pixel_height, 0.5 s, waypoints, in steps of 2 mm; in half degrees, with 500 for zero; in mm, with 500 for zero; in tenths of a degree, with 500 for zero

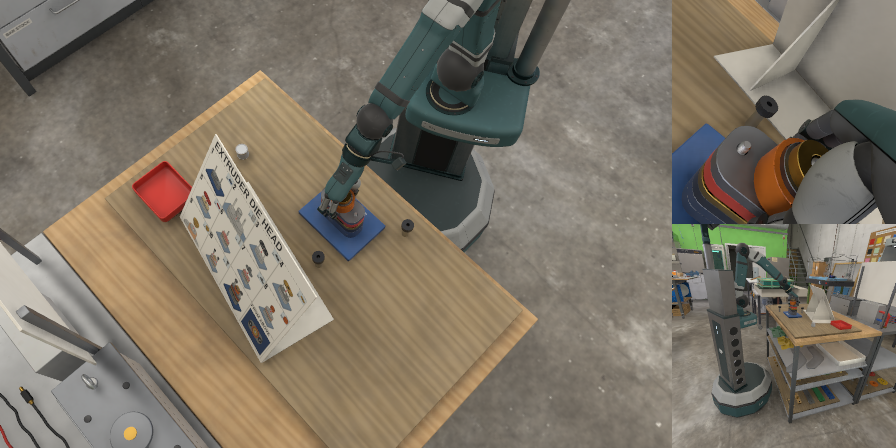R 32 1227 574, 4 100 -3, -72 1 -70, 49, tips 15 15 125, 21 79 125, 4 79 126. Base. Camera 2137, 1 92 39, 100 -1 0

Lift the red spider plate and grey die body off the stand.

R341201462499500501485t504541487i500471492m501483495 B500500500
